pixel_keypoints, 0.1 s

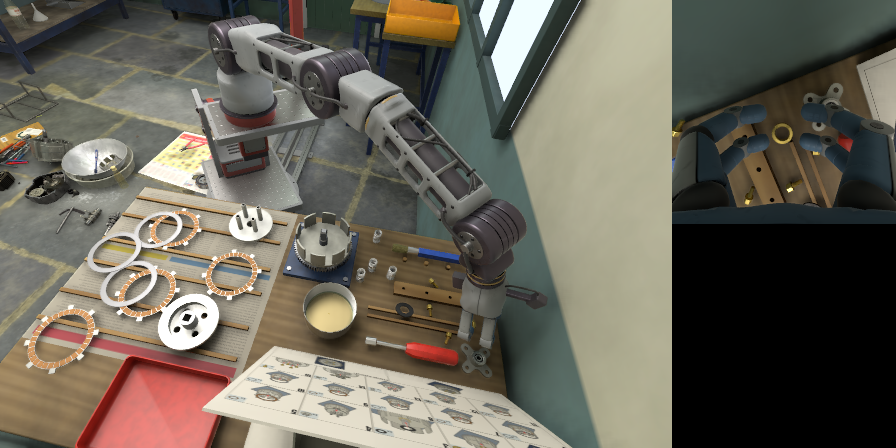R 287 197 629, 25 74 62, -51 65 -57, 34, tips 18 -25 131, 18 25 131, -18 25 131, -18 -25 131. Camera 626, 5 -63 -77

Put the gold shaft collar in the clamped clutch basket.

R645595518646636513640664519t500500500i500500500m500499500r500501500
